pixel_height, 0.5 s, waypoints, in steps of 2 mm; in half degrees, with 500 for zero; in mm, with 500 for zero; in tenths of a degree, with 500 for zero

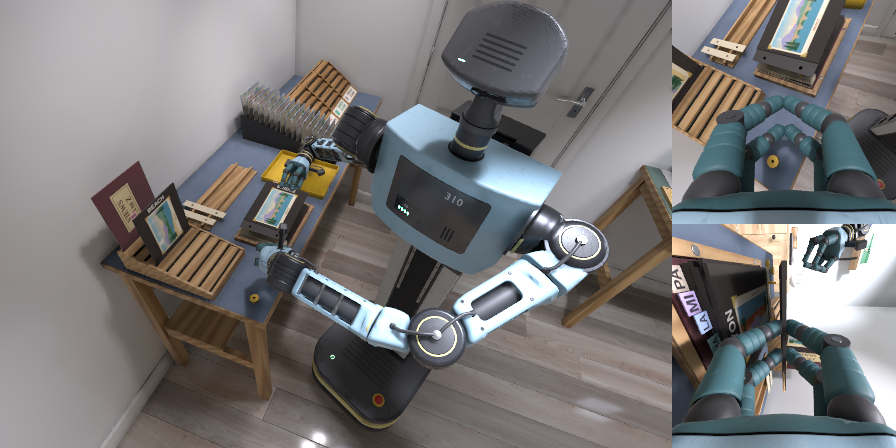R -81 775 860, -32 11 -94, -3 -99 -11, 0, tips 19 -6 130, 19 7 131, -19 6 131, -19 -7 131. L -94 728 547, -26 66 71, 96 23 14, 0, tips 19 6 130, 19 -7 130, -19 -6 130, -19 7 131. Base. Camera 1667, 8 73 67, 99 -11 0

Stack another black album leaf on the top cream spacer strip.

R286190440501501501500t500526483i500460466m500460464r500540465 L270252470t500499500i500504498m500503498r500496498 B500500500
